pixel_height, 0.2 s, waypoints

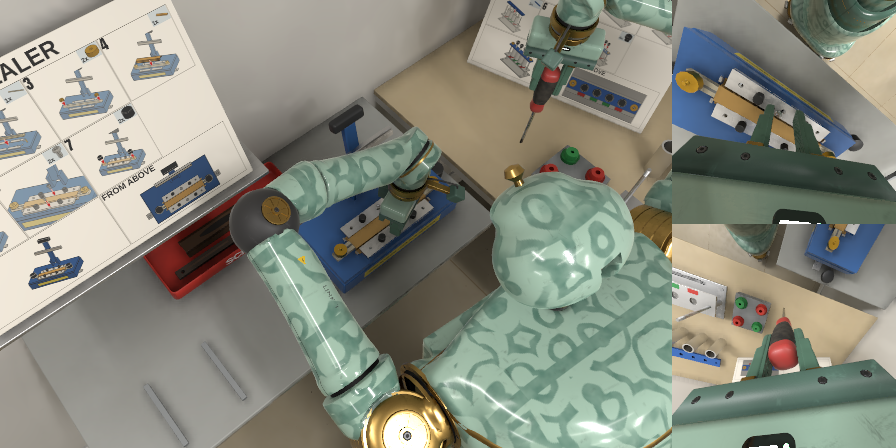R 366 810 731, 0 100 0, -95 0 30, 29. L 126 1009 570, 0 100 -1, -47 -1 -88, 28. Base. Camera 1096, 1 87 49, 100 -1 0

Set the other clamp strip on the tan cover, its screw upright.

R545083285500500500472 L398223079 B500500500
